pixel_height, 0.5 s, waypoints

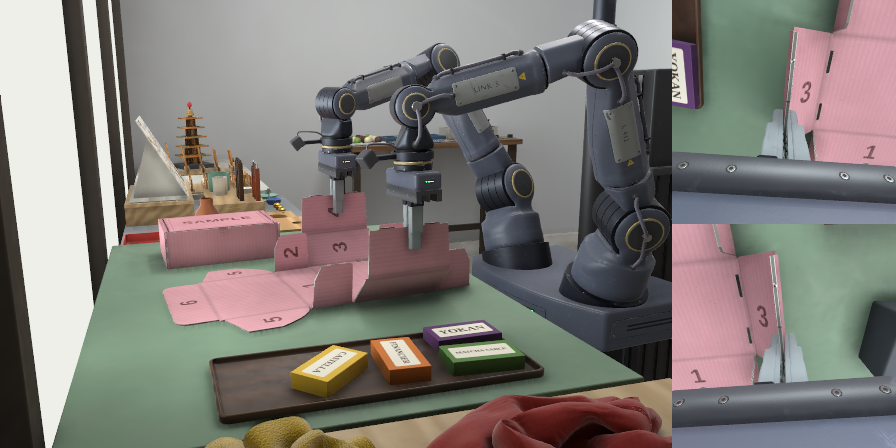R -3 260 1388, -1 100 2, -36 -2 93, 2. L 125 259 1056, 1 100 -3, -36 3 93, 2. Base. Camera 377, 0 21 98, 100 2 0

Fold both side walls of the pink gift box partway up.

R348201138510499504498 L395220140490500496499 B500500500
